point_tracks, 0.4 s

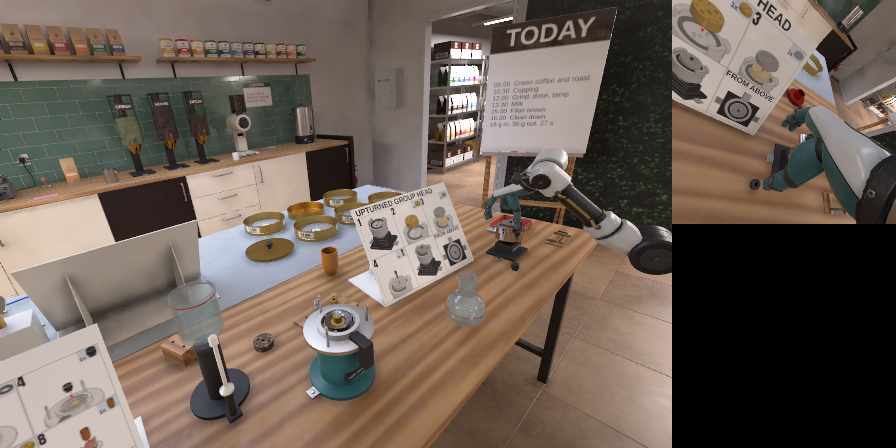R 531 -13 1001, 7 92 39, -44 -32 84, 86, tips 15 -4 124, 24 96 126, 6 98 125, -10 41 66, -21 39 59. Base. Camera 1380, -7 -92 -37
0: (506.4, 182.6, 0.954)
1: (516.4, 224.3, 0.956)
2: (487.1, 214.1, 1.045)
3: (0.015, -0.004, 0.124)
4: (0.024, 0.096, 0.126)
5: (0.006, 0.098, 0.125)
6: (-0.010, 0.041, 0.066)
7: (-0.021, 0.039, 0.059)
base: (0.000, 0.000, 0.000)

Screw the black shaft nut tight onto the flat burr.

0: (521.1, 205.6, 0.959)
1: (524.7, 245.2, 0.974)
2: (506.8, 236.6, 1.036)
3: (0.015, 0.018, 0.124)
4: (0.024, 0.079, 0.126)
5: (0.006, 0.079, 0.125)
7: (-0.022, 0.039, 0.059)
